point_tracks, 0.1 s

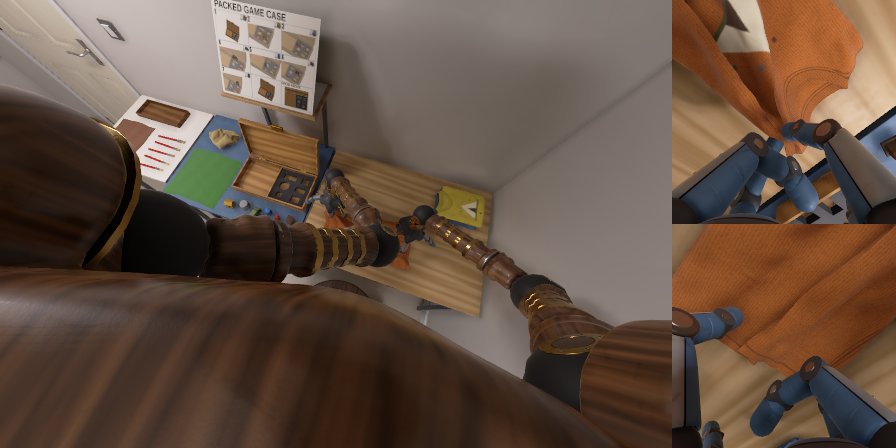R 344 66 1140, 0 36 93, 32 -88 34, 123, tips 0 -75 179, -26 0 114, 0 67 182, -145 0 158. L -11 -66 1146, -1 41 91, -33 86 -39, 2, tips 0 9 177, -26 0 114, 1 -13 179, -140 0 160. Base. Head 18 69. Camera 1127, 0 -36 -93
0: (409.9, 228.1, 1.028)
1: (399.4, 249.0, 1.116)
2: (405.7, 223.6, 1.164)
3: (0.000, -0.075, 0.179)
4: (-0.026, 0.000, 0.114)
5: (0.000, 0.067, 0.182)
6: (-0.145, 0.000, 0.158)
10: (333.1, 198.2, 1.036)
11: (332.2, 212.0, 1.142)
12: (333.7, 208.4, 1.150)
13: (0.000, 0.009, 0.177)
14: (-0.026, 0.000, 0.114)
15: (0.001, -0.013, 0.179)
16: (-0.140, 0.000, 0.160)
base: (0.000, 0.000, 0.000)
head: (0.319, 1.197)

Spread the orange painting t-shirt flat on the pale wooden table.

0: (410.1, 227.8, 1.028)
1: (399.7, 248.3, 1.117)
2: (405.8, 223.6, 1.164)
3: (0.000, -0.076, 0.179)
5: (0.000, 0.064, 0.181)
6: (-0.146, 0.000, 0.158)
10: (333.1, 198.2, 1.037)
11: (332.3, 211.8, 1.142)
12: (333.6, 208.5, 1.150)
13: (0.000, 0.003, 0.175)
15: (0.000, -0.006, 0.176)
